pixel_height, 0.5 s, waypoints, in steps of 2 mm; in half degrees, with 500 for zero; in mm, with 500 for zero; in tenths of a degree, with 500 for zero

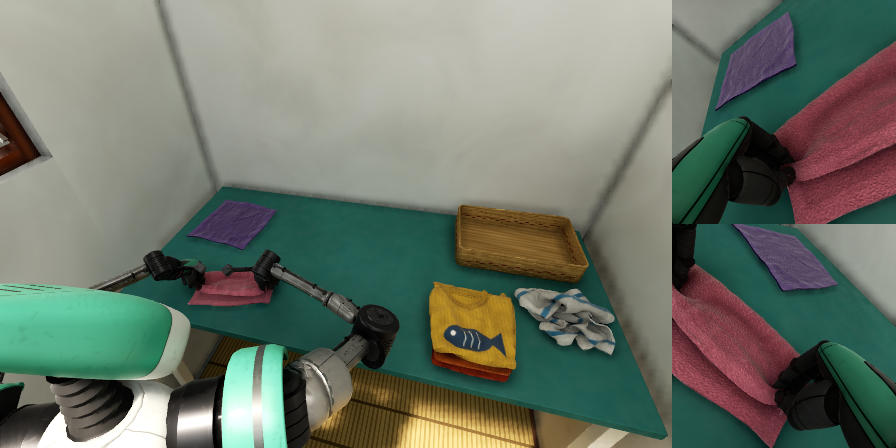R -264 825 712, -11 99 -6, -19 4 98, 0, tips 16 49 120, 21 60 126, 3 56 125, -12 50 122, -28 52 110. L -478 825 729, 0 100 -3, -4 -3 -100, 0, tips 18 -47 121, 21 -61 127, 3 -52 124, -13 -49 122, -27 -50 110. Base. Camera 1651, -2 62 78, 100 4 0

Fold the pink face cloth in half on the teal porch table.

R262290413500500500521t498478504i500502499m501508500r500513499l501512500 L196288413500500500519t496518503i501500498m501488502r500487500l500486499 B500500500
